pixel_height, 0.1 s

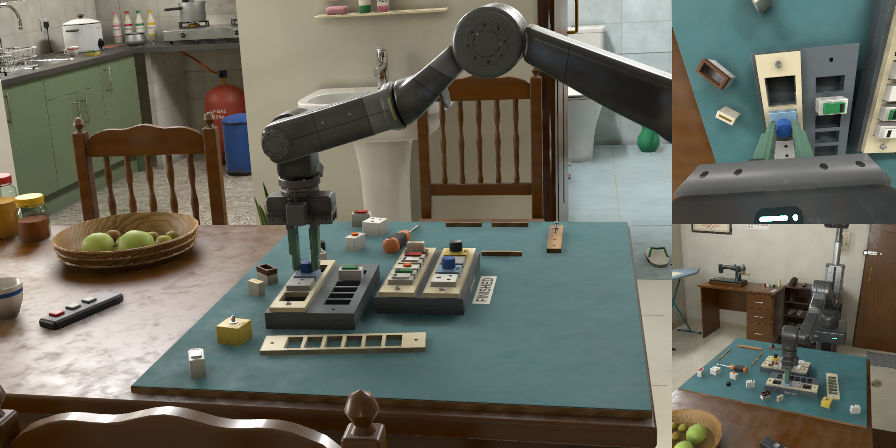R -85 498 1587, 0 100 0, 98 0 -20, 22. Base. Camera 573, -2 26 96, 100 7 0

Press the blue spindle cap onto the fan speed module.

R305262074500500500478 B500500500
